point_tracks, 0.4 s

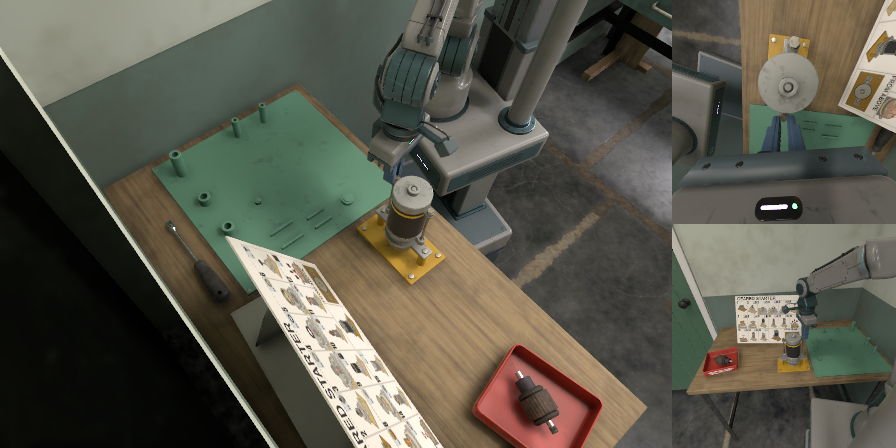R 103 -93 905, -2 52 85, -62 66 -42, 9. Camera 910, 1 -52 -86
0: (399.9, 126.7, 0.803)
1: (396.1, 167.1, 0.911)
2: (386.9, 177.0, 0.899)

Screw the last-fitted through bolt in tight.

0: (402.4, 125.6, 0.804)
1: (399.6, 170.4, 0.907)
2: (388.7, 171.3, 0.906)
